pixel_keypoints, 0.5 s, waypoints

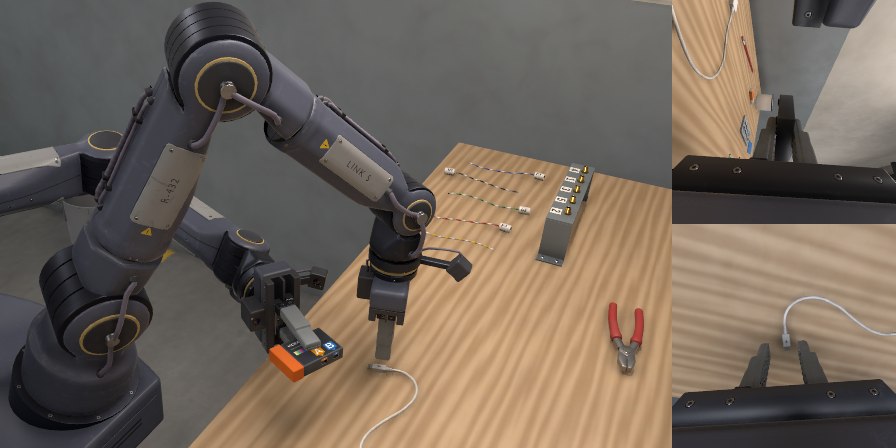R 70 166 1010, -6 87 49, -17 48 -86, 33. L -33 153 870, 47 46 -76, 4 -87 -50, 17. Camera 689, 5 -87 -49

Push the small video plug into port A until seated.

R554577505548666502545698506 L433607500473676505472694496
